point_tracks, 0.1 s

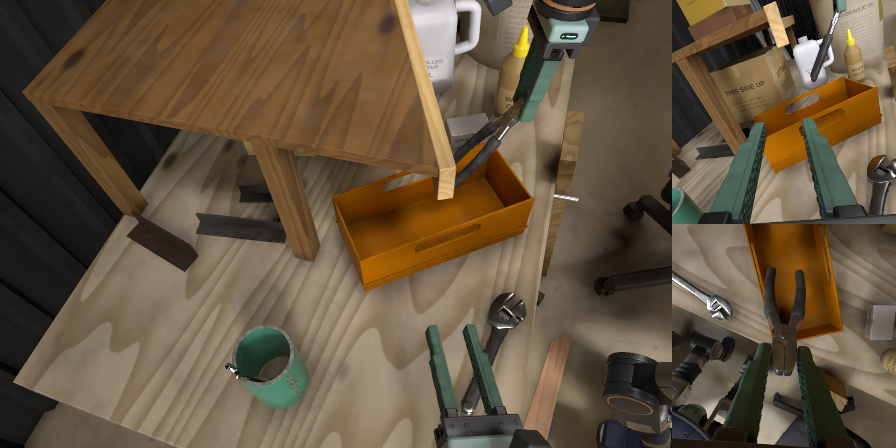R 251 -160 682, -1 60 80, 0 -80 60, 25. L 135 131 595, -10 -75 65, 99 1 15, 34. Camera 797, -12 -55 -83
0: (555.9, 20.2, 0.586)
1: (527.3, 114.0, 0.669)
2: (519.9, 91.9, 0.695)
10: (480.1, 442.8, 0.516)
11: (473.3, 335.6, 0.599)
12: (428.7, 336.8, 0.591)

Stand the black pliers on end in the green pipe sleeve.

0: (555.5, 55.6, 0.563)
1: (522.2, 147.2, 0.646)
2: (515.0, 126.4, 0.669)
10: (480.1, 442.9, 0.516)
11: (473.3, 335.7, 0.599)
12: (428.7, 336.9, 0.590)
